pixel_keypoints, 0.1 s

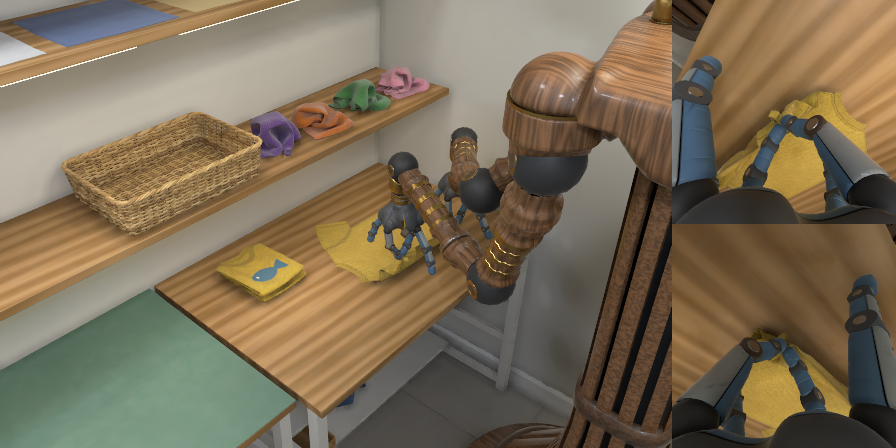R 386 -11 2077, 3 83 55, -71 40 -58, 0, tips 0 -9 179, 123 0 175, 0 10 179, -126 0 173. L 186 85 1875, 3 84 55, -71 40 -58, 0, tips 0 7 179, 115 0 177, -1 -10 178, -116 0 177. Base. Camera 1196, -3 -83 -55

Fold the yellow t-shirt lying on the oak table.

R620444503618491503615494503t500533475i506500496m500454461r497500498 L557485507554539507558535507t500469476i501500500m502542464r500500499 B500500500
